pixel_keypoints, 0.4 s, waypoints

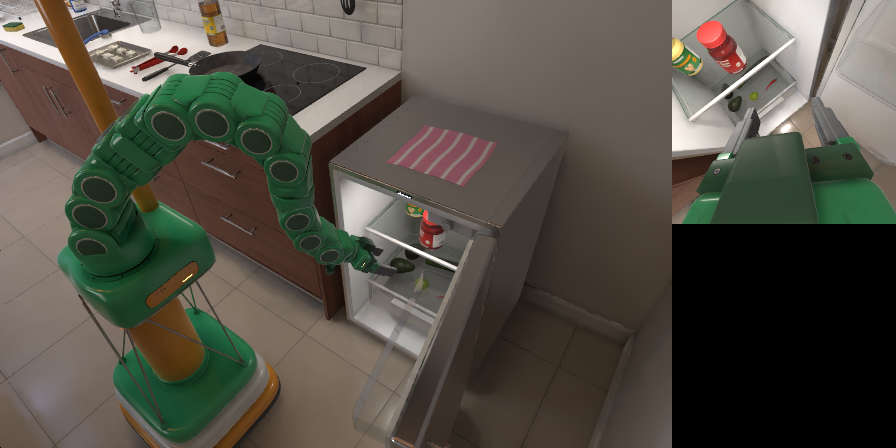R 136 105 1230, 76 27 59, 35 60 -72, 76. Camera 1601, -9 -74 -67

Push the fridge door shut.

R505551424534561422541596423
